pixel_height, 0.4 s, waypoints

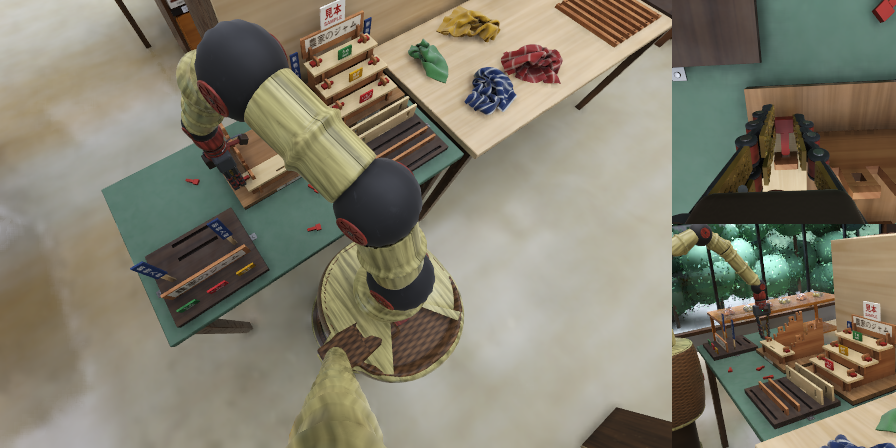R -334 830 479, -1 100 1, -57 -1 82, 21. Base. Camera 911, 0 93 36, 100 0 0

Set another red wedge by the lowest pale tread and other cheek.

R238178077501500500488 B500500500
